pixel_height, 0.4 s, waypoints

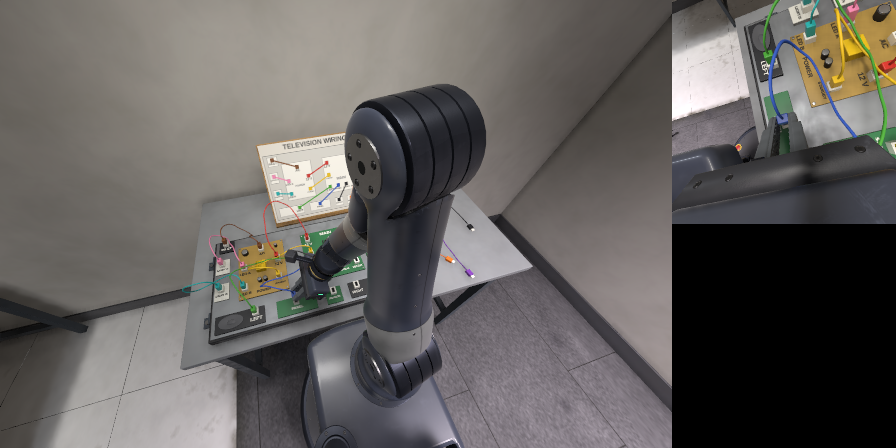R -111 617 249, -55 82 -15, -26 0 97, 15. Base. Head -15 51. Camera 722, 0 78 63, 100 0 0

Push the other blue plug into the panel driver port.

R296293098500500500485 E500500
